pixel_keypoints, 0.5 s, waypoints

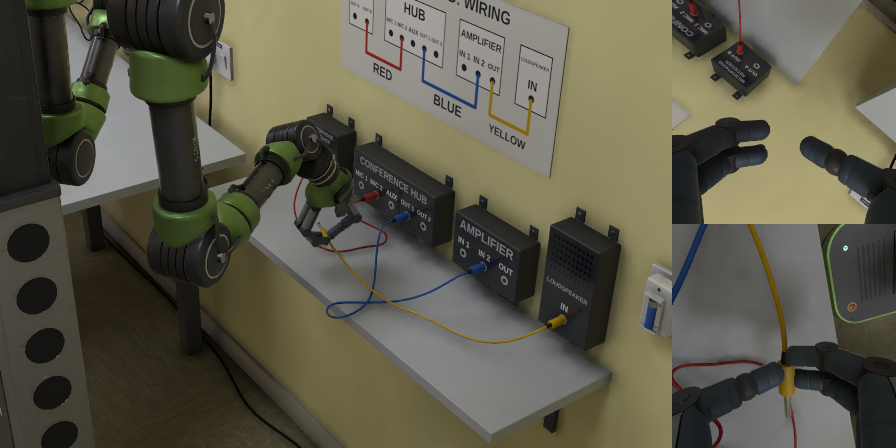R -16 32 1967, -3 84 54, -92 18 -34, 3, tips 0 -8 124, 12 10 129, -12 13 131. L -305 -310 2150, 71 46 53, -66 18 73, 24, tips 0 22 129, 12 -20 131, -12 -20 131. Base. Camera 1070, 1 -86 -50

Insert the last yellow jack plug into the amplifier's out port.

R540422448531503451522501454t500518487i500482488m500478485 Lt500500500i500500500m500501500 B500500500
